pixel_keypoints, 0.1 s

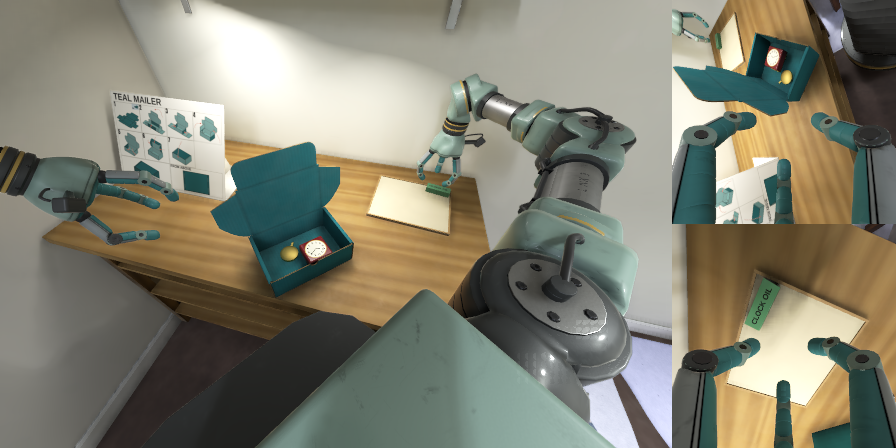R 313 -152 757, -1 66 75, -45 67 -59, 62, tips 0 -39 146, 34 19 146, -34 19 146. L -328 -24 440, 55 27 79, -3 95 -30, 71, tips 0 43 146, 38 -22 146, -38 -22 147. Base. Head -40 48. Camera 572, 1 -66 -75

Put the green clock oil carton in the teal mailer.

R623368534610410526607428536t500501500i499499500m500500500 L227441500315517498327444502t500500500i500500500m500500500 B500500500
